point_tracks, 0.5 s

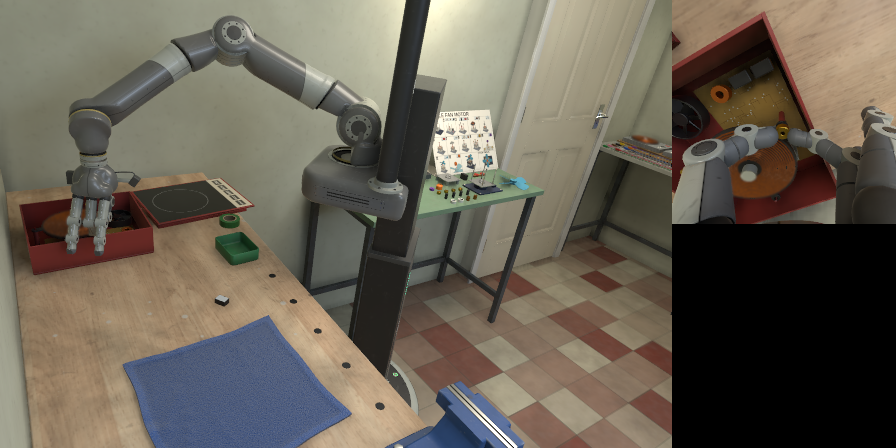R -597 14 1264, -11 90 42, 9 43 -90, 11, tips 0 -19 158, 30 107 171, 0 15 160, -30 109 169. Base. Camera 1615, 12 -88 -46
0: (95.3, 184.2, 1.213)
1: (101.5, 225.7, 1.278)
2: (97.4, 231.1, 1.250)
3: (0.000, -0.019, 0.158)
4: (0.030, 0.107, 0.171)
5: (0.000, 0.015, 0.160)
6: (-0.030, 0.109, 0.169)
base: (0.000, 0.000, 0.000)

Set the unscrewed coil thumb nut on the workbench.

0: (94.0, 184.4, 1.212)
1: (97.7, 227.0, 1.270)
2: (102.2, 229.6, 1.260)
3: (0.000, -0.014, 0.155)
4: (0.030, 0.097, 0.175)
5: (0.000, 0.005, 0.155)
6: (-0.030, 0.098, 0.175)
